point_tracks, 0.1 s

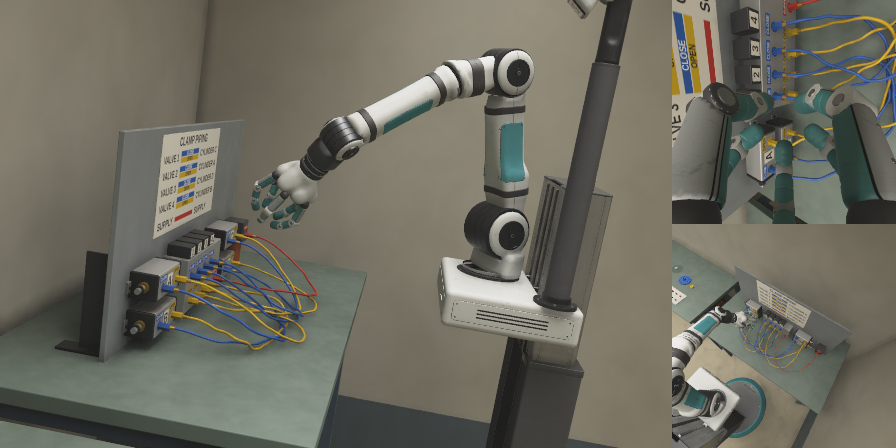R -150 -25 1542, -64 59 50, 14 72 -68, 40, tips 0 -28 147, 27 -9 147, 17 22 147, -16 23 147, -27 -9 147. Base. Camera 565, 15 -97 -19
0: (300.5, 178.0, 1.483)
1: (266.2, 202.2, 1.563)
2: (268.4, 221.6, 1.522)
3: (0.000, -0.028, 0.147)
4: (0.027, -0.009, 0.147)
5: (0.017, 0.022, 0.147)
6: (-0.016, 0.023, 0.147)
7: (-0.027, -0.009, 0.147)
base: (0.000, 0.000, 0.000)

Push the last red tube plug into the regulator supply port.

done
